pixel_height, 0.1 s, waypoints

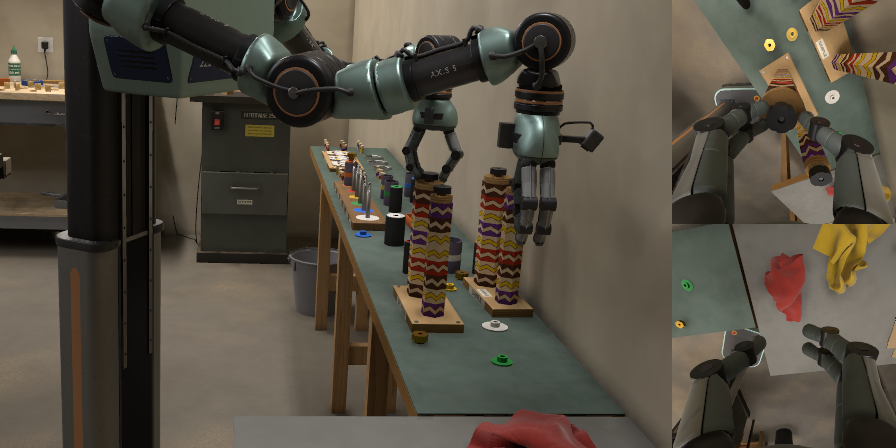R 257 269 1113, 0 100 0, 1 0 -100, 40, tips 0 -29 145, 12 28 147, -12 28 147. L 206 321 1748, 1 100 0, 89 -1 -45, 33, tips 0 25 146, 12 -25 147, -12 -25 147. Base. Camera 594, 1 24 97, 100 -5 0

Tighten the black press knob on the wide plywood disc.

R525225325500500500502t500500500i500500500m500500499 L430172273500467500504t500501500i500498500m500498500 B500499500
